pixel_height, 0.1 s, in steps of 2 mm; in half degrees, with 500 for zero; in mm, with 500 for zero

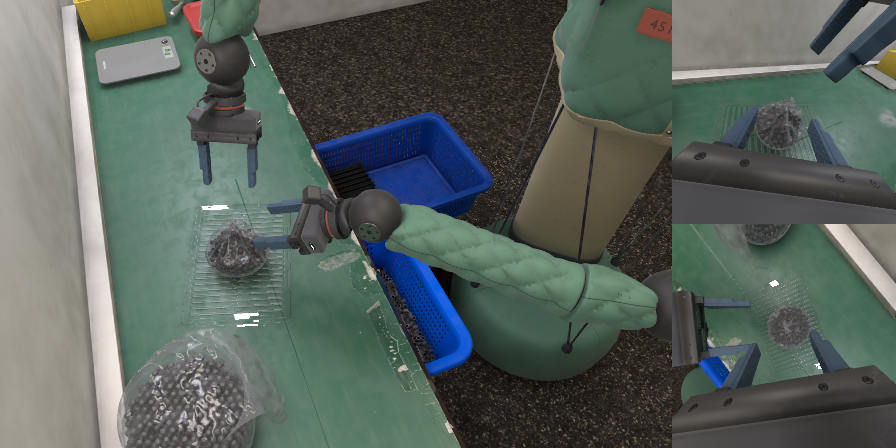R -195 688 660, -4 91 -41, -100 0 10, 70. L -129 755 606, -90 38 21, 23 0 97, 70. Camera 1614, -1 78 63, 100 1 0

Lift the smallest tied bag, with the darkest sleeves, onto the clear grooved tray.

R228158479500500500500 L285218443500500500500
